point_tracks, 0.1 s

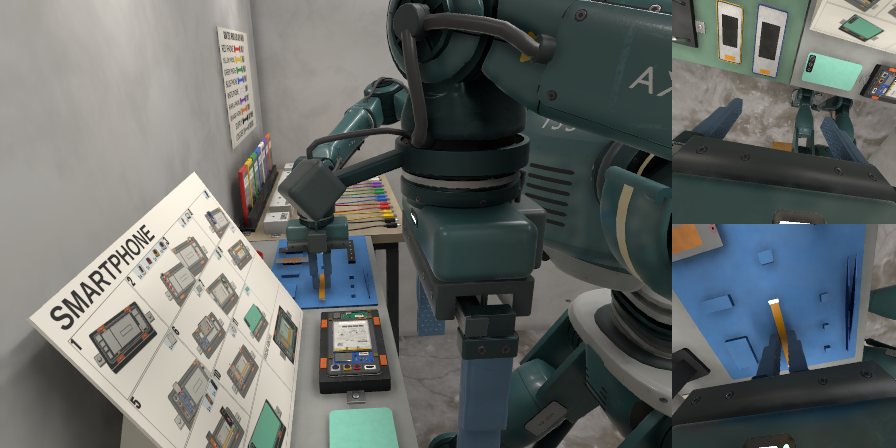R -27 108 875, 6 94 34, 100 -6 -1, 12. L 74 95 300, 5 94 35, -1 -35 94, 110. Base. Camera 1248, -5 -94 -35
0: (316.0, 220.7, 0.834)
1: (312.5, 280.4, 0.876)
2: (329.0, 279.4, 0.875)
10: (456.9, 192.1, 0.258)
11: (428.8, 315.1, 0.361)
12: (479.5, 449.6, 0.239)
base: (0.000, 0.000, 0.000)

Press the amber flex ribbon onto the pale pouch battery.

0: (316.0, 220.6, 0.834)
1: (313.1, 280.3, 0.875)
2: (328.4, 279.4, 0.875)
